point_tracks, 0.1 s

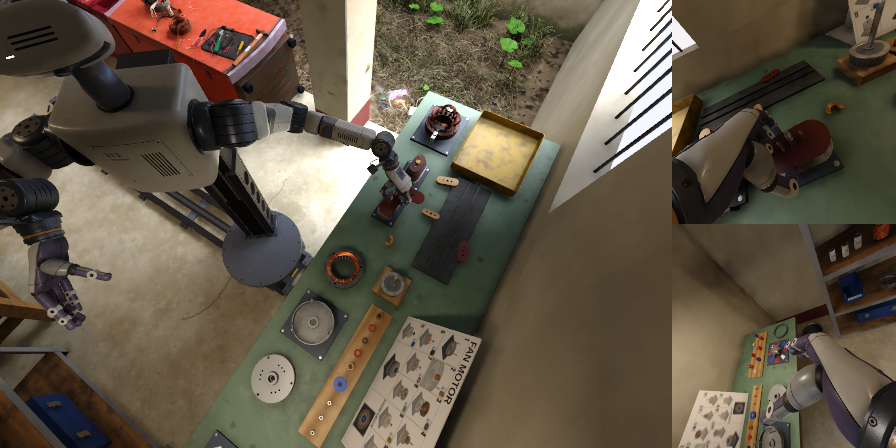R -486 148 600, 79 58 19, -60 80 5, 96, tips 15 -12 123, 21 106 124, 4 106 125, -13 107 122, -28 104 102. L 211 -88 1139, -13 59 80, -84 -49 23, 34, tips 16 -13 113, 16 -79 112, 6 -45 63, -10 -42 56, -22 -41 51. Base. Camera 1082, -5 -38 -92
0: (26.5, 264.6, 0.577)
1: (103.2, 275.5, 0.597)
2: (70.1, 322.0, 0.603)
3: (0.015, -0.012, 0.123)
4: (0.021, 0.106, 0.124)
5: (0.004, 0.106, 0.125)
6: (-0.013, 0.107, 0.122)
7: (-0.028, 0.104, 0.102)
10: (401.7, 176.4, 1.043)
11: (385.5, 196.0, 1.145)
12: (398.4, 202.8, 1.133)
13: (0.016, -0.013, 0.113)
14: (0.016, -0.079, 0.112)
15: (0.006, -0.045, 0.063)
16: (-0.010, -0.042, 0.056)
17: (-0.022, -0.041, 0.051)
base: (0.000, 0.000, 0.000)

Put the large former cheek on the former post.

0: (26.6, 264.6, 0.577)
1: (103.2, 275.4, 0.597)
2: (70.1, 322.0, 0.603)
10: (401.2, 177.1, 1.048)
11: (387.0, 197.5, 1.148)
12: (396.1, 202.3, 1.140)
13: (0.020, -0.043, 0.105)
14: (0.020, -0.052, 0.102)
16: (-0.011, -0.043, 0.056)
17: (-0.021, -0.040, 0.051)
